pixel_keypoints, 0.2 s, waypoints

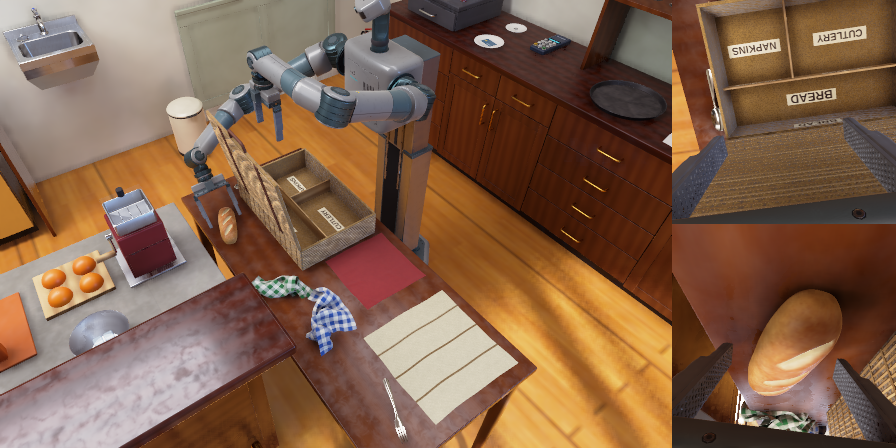R -437 -21 1942, 40 90 16, 87 -43 25, 111. L -234 -340 1744, 2 70 71, 57 58 -58, 128. Base. Camera 1403, -1 -70 -71

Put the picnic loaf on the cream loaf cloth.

R376452500374504500405483501 L429311500444370500423341500 B500500500
